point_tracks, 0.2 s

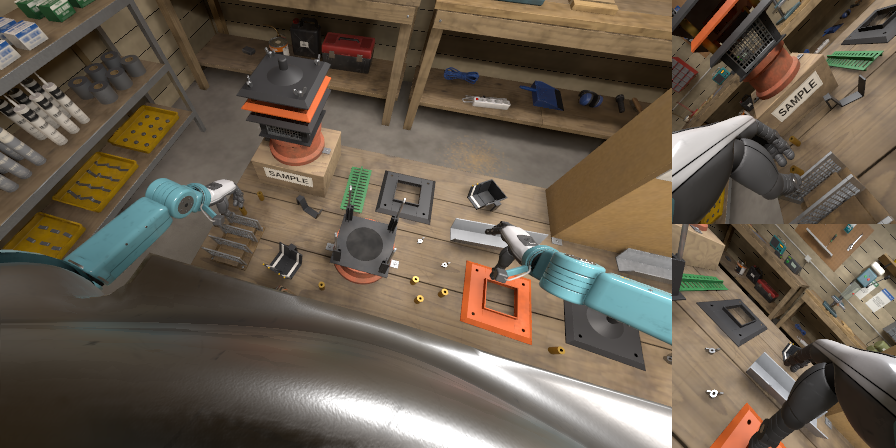R 396 72 646, 1 41 91, 18 -90 40, 96, tips 15 -12 123, 21 106 124, 4 106 125. L -295 -45 742, 0 47 88, -27 85 -46, 21, tips 15 -28 124, 24 -64 126, 7 -64 125. Base. Camera 757, 0 -47 -88
0: (523.0, 234.1, 0.537)
1: (493.1, 274.0, 0.623)
2: (490.3, 230.8, 0.669)
3: (0.015, -0.012, 0.123)
4: (0.021, 0.106, 0.124)
5: (0.004, 0.106, 0.125)
10: (216.8, 182.0, 0.636)
11: (230.5, 213.2, 0.732)
12: (236.8, 201.7, 0.751)
13: (0.015, -0.028, 0.124)
14: (0.024, -0.064, 0.126)
15: (0.007, -0.064, 0.125)
base: (0.000, 0.000, 0.000)

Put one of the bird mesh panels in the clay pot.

10: (216.8, 182.5, 0.638)
11: (230.6, 213.1, 0.735)
12: (236.4, 202.5, 0.752)
13: (0.015, -0.031, 0.124)
14: (0.024, -0.060, 0.126)
15: (0.007, -0.061, 0.125)
